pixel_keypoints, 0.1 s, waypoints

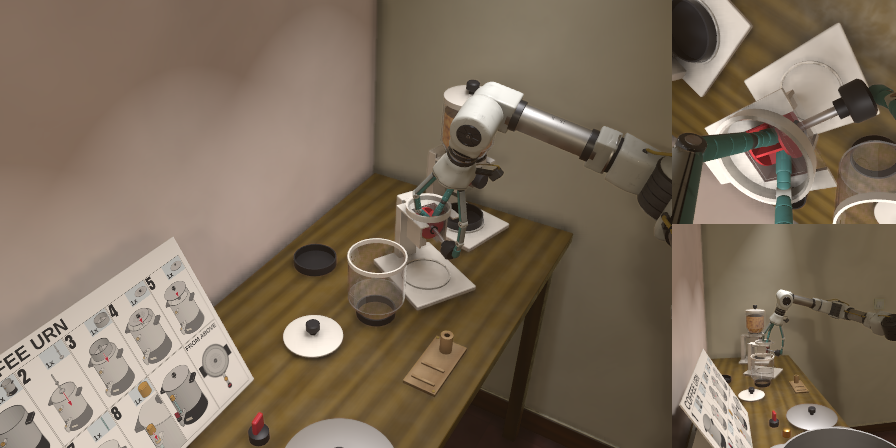R 208 -12 1467, -15 58 80, -56 62 -56, 64, tips 0 -10 199, 82 47 199, -9 5 198. Base. Camera 986, -1 -83 -56

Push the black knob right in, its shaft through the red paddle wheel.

R609433504601478496588503504t500522490i461478507m527485486 B500500500
